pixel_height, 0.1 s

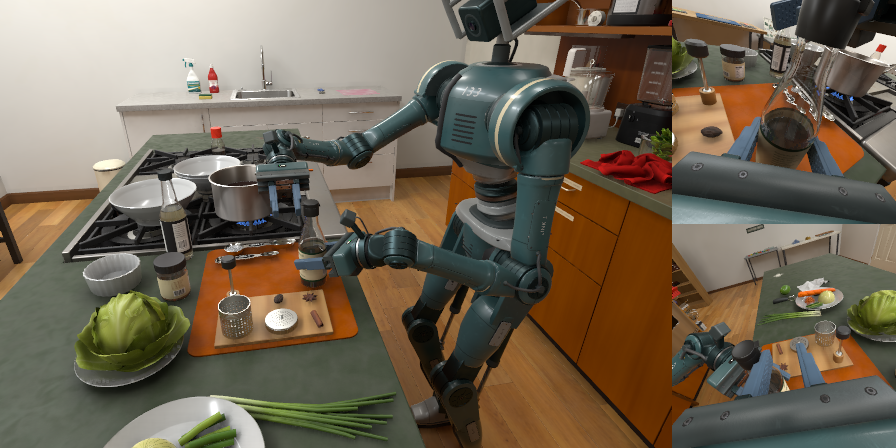R -102 339 766, 16 38 -91, -99 1 -17, 34. L -61 449 765, -86 32 41, 43 -1 90, 58. Base. Camera 513, 0 44 90, 100 1 0

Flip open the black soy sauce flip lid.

R289208180500500500500 L308256064500500500488 B500500500
